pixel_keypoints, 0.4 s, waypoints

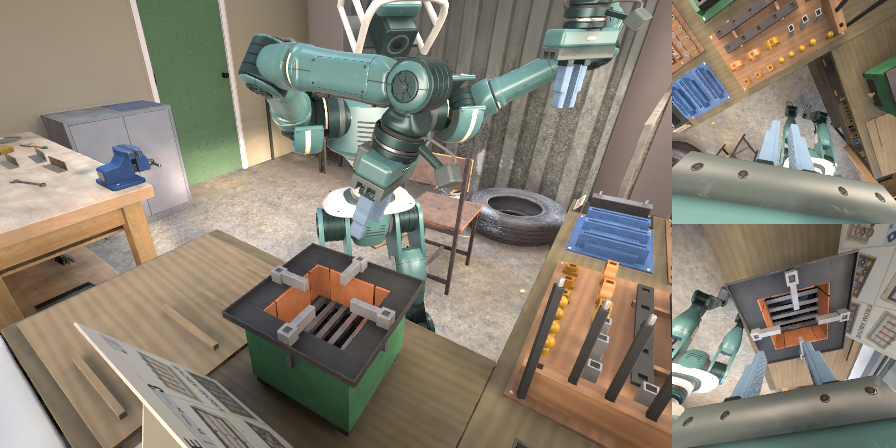R 48 -4 546, -24 77 59, -54 40 -74, 50. L 433 -235 679, 3 88 48, -98 11 -15, 13. Base. Camera 574, -2 -88 -48

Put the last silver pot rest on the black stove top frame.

R556387500540478500519505500 L744208500 B500500500
